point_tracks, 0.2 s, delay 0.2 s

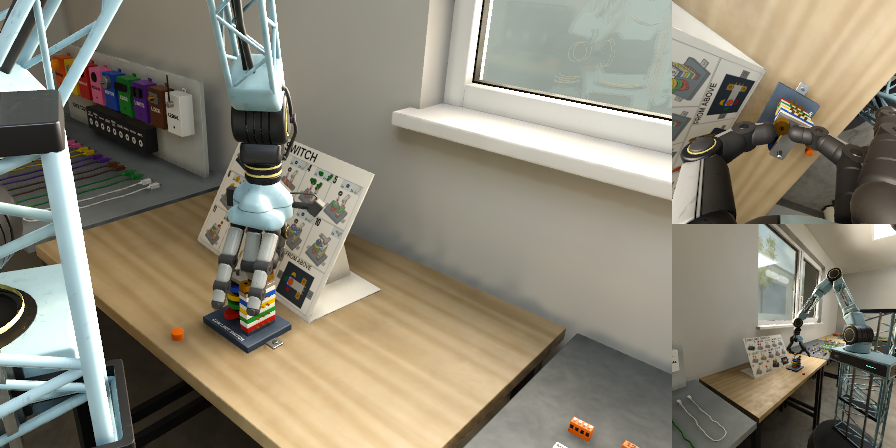R -123 85 1019, -3 90 43, -29 40 -87, 14, tips 0 -22 158, 30 119 162, 0 15 160, -30 118 163. Camera 636, 3 -90 -43
0: (263.2, 209.0, 0.968)
1: (268.6, 267.1, 1.034)
2: (260.8, 276.5, 1.005)
3: (0.000, -0.022, 0.158)
4: (0.030, 0.119, 0.162)
5: (0.000, 0.015, 0.160)
6: (-0.030, 0.118, 0.163)

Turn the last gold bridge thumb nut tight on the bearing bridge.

0: (262.9, 209.0, 0.969)
1: (270.0, 270.6, 1.025)
2: (259.1, 272.7, 1.017)
3: (0.000, -0.016, 0.155)
4: (0.030, 0.108, 0.170)
5: (0.000, 0.006, 0.155)
6: (-0.030, 0.112, 0.167)
